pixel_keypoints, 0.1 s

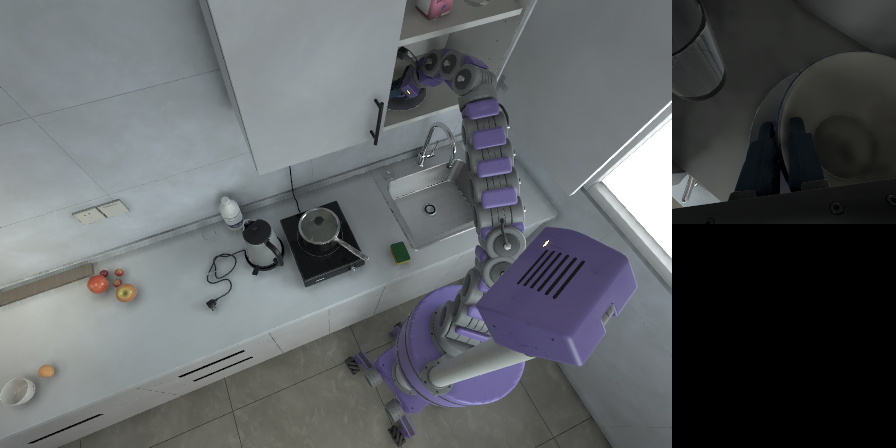R 175 -429 1188, -54 3 84, 38 -88 27, 14. Base. Camera 2343, 1 -47 -88

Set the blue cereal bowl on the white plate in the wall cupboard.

R578281498551306500553298497 B500500500
